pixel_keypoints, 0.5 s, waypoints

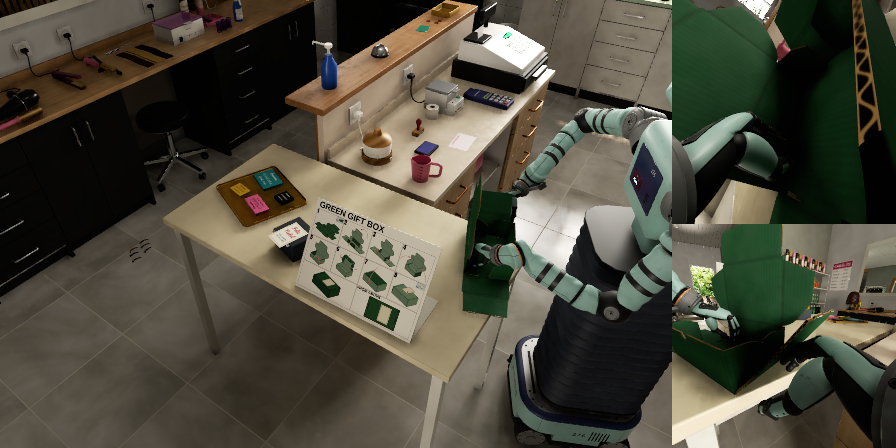R 600 -24 1864, -18 98 -9, -98 -19 -10, 54, tips 12 6 105, 17 72 105, 3 72 105. L 458 130 1726, -27 64 72, 50 73 -47, 0, tips 11 -34 102, 16 -44 105, 4 -43 104. Base. Camera 2113, -2 -76 -65

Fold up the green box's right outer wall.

R669439492672491504653484490t500500500i501500500m500500500 L650523503637561503633554503t505480491i501517492m500505497 B500500500
